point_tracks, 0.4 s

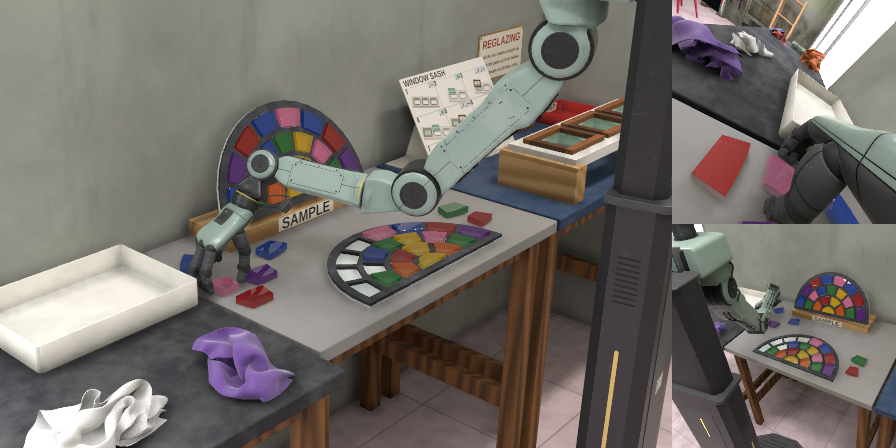R -242 123 2048, -1 92 38, -80 22 -55, 62, tips 20 16 148, 30 97 150, 8 96 150, -13 48 79. Base. Camera 927, 1 -92 -39
0: (221.3, 228.6, 2.002)
1: (239.7, 274.8, 2.071)
2: (206.9, 284.5, 2.026)
3: (0.020, 0.016, 0.148)
4: (0.030, 0.097, 0.150)
5: (0.008, 0.096, 0.150)
6: (-0.013, 0.048, 0.079)
base: (0.000, 0.000, 0.000)

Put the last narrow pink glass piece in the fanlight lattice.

0: (221.3, 228.4, 2.002)
1: (235.9, 275.9, 2.065)
2: (210.9, 283.2, 2.031)
3: (0.020, 0.026, 0.148)
4: (0.030, 0.086, 0.150)
5: (0.008, 0.090, 0.150)
